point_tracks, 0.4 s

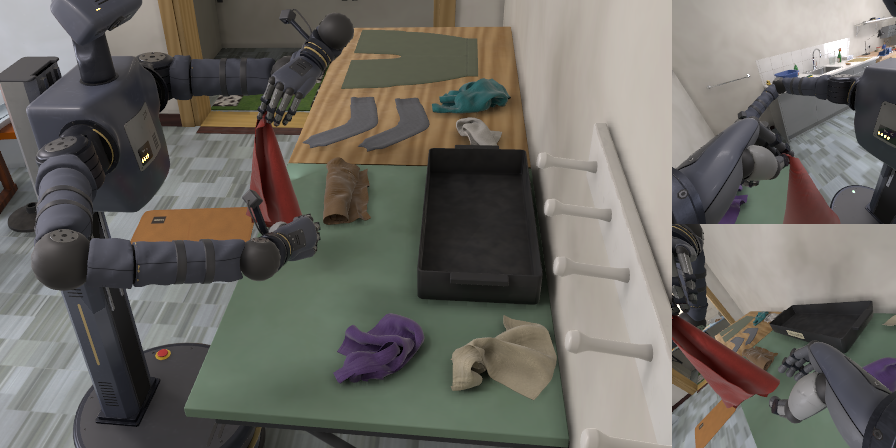R -100 6 1438, -32 -7 95, 92 -26 29, 38, tips 15 21 124, 21 73 126, 4 75 125, -12 75 122, -28 77 109. L -141 -224 1470, -47 76 44, 36 -29 89, 0, tips 14 -50 122, 22 -55 127, 3 -48 125, -13 -47 122, -27 -49 109. Base. Camera 1019, -6 -83 -55
0: (301.6, 230.4, 1.324)
1: (271.3, 229.6, 1.429)
2: (298.8, 222.1, 1.447)
3: (0.015, 0.021, 0.124)
4: (0.021, 0.073, 0.126)
5: (0.004, 0.075, 0.125)
6: (-0.012, 0.075, 0.122)
7: (-0.028, 0.077, 0.109)
10: (292.1, 62.3, 1.417)
11: (268.0, 112.3, 1.479)
12: (263.7, 113.8, 1.461)
13: (0.014, -0.050, 0.122)
14: (0.022, -0.055, 0.127)
15: (0.003, -0.048, 0.125)
16: (-0.013, -0.047, 0.122)
17: (-0.027, -0.049, 0.109)
base: (0.000, 0.000, 0.000)

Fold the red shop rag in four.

0: (300.7, 216.4, 1.366)
1: (265.5, 220.7, 1.463)
2: (290.6, 211.7, 1.486)
3: (0.015, 0.020, 0.124)
4: (0.020, 0.073, 0.126)
5: (0.004, 0.074, 0.125)
6: (-0.012, 0.074, 0.122)
7: (-0.028, 0.076, 0.109)
10: (291.8, 62.1, 1.416)
11: (267.8, 112.0, 1.478)
12: (263.4, 113.6, 1.460)
13: (0.020, -0.081, 0.103)
14: (0.019, -0.029, 0.114)
15: (0.005, -0.038, 0.119)
17: (-0.028, -0.049, 0.109)
